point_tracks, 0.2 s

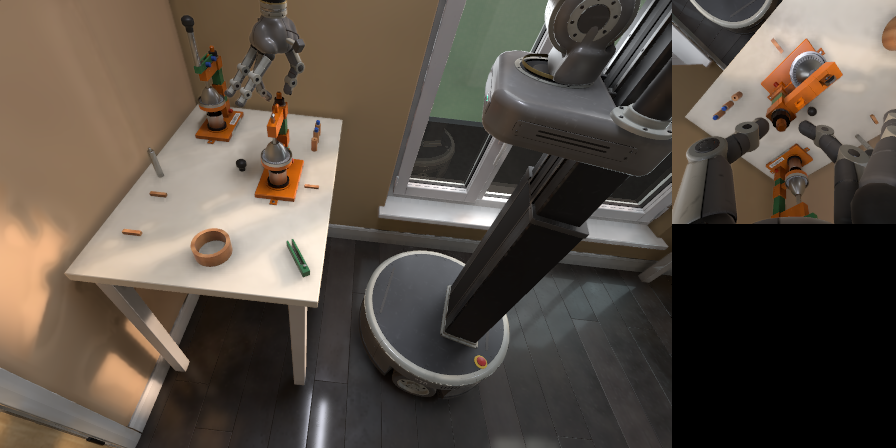R -156 -360 847, -9 66 74, -76 44 -48, 40, tips 0 -32 175, 30 125 157, 0 31 178, -30 122 159. Base. Camera 1426, 8 -67 -74
0: (274.2, 39.9, 0.758)
1: (286.0, 86.3, 0.861)
2: (267.1, 91.5, 0.833)
3: (0.000, -0.032, 0.175)
4: (0.030, 0.125, 0.157)
5: (0.000, 0.031, 0.178)
6: (-0.030, 0.122, 0.159)
base: (0.000, 0.000, 0.000)

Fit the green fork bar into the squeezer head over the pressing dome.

0: (273.9, 29.6, 0.740)
1: (285.9, 78.3, 0.844)
2: (266.6, 83.3, 0.815)
3: (0.000, -0.033, 0.175)
4: (0.030, 0.125, 0.156)
5: (0.000, 0.030, 0.178)
6: (-0.030, 0.125, 0.157)
